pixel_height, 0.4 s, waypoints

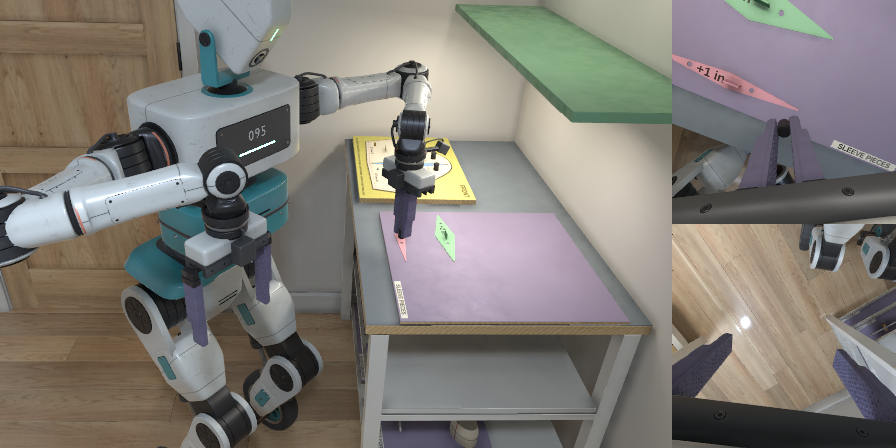R -151 629 768, 0 100 0, 62 0 79, 128. L 177 711 1195, 0 100 -1, 56 0 -83, 15. Base. Camera 795, 1 51 86, 100 -3 0

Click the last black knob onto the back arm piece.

R232314167 L408199087501500500485 B500500500
